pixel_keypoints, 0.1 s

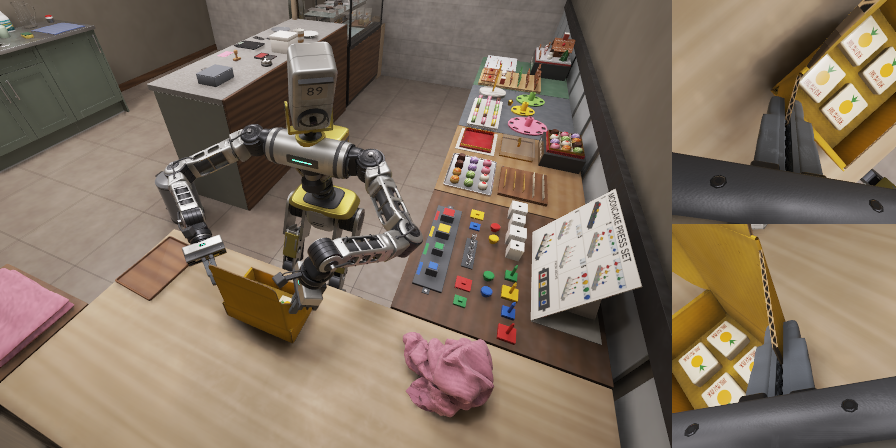R -344 160 956, 44 85 -28, -88 34 -32, 2. L -109 216 862, -40 71 58, -22 -69 69, 2. Base. Camera 1780, 0 -72 -69

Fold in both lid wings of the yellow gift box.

R375525508386581502380582506 L472575513455618502458625509 B500500500
